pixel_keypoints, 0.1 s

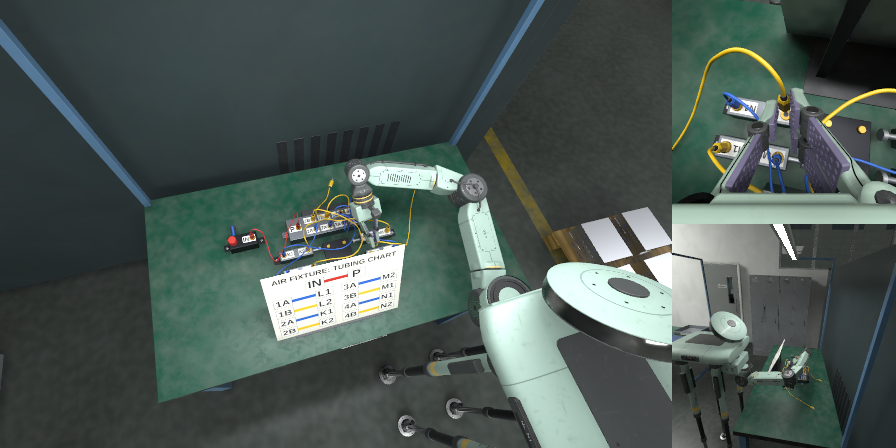R 125 51 1165, 25 85 46, -89 39 -23, 12. Base. Camera 1189, 8 -43 -90

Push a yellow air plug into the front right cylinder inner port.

R526477517538522509533525512 B500500500
